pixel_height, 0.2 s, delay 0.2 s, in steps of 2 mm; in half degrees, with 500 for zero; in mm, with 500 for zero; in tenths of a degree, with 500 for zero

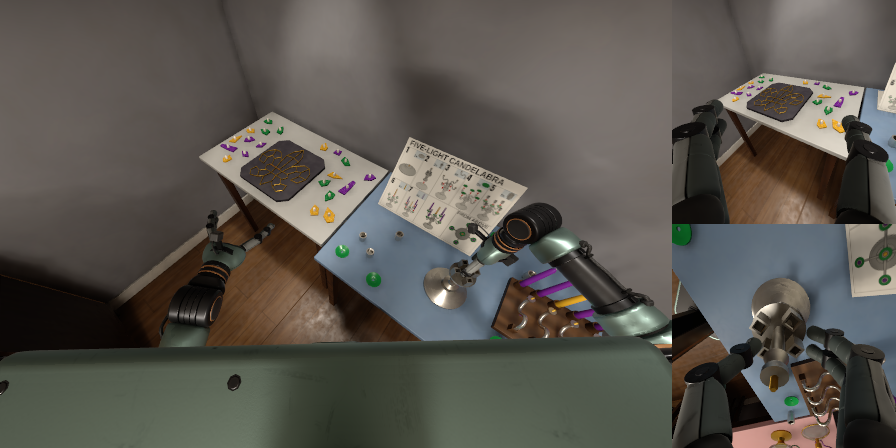R 396 617 246, 0 100 0, 81 0 58, 49, tips 0 -34 145, 12 33 146, -12 33 147. L -253 505 325, 6 25 97, 98 17 -10, 126, tips 0 75 145, 12 -74 147, -12 -74 147. Base. Camera 1567, 0 84 54, 100 0 0

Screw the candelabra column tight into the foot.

R468268465500492500499t500500500i500500500m500500500 Lt500500500 B500500500
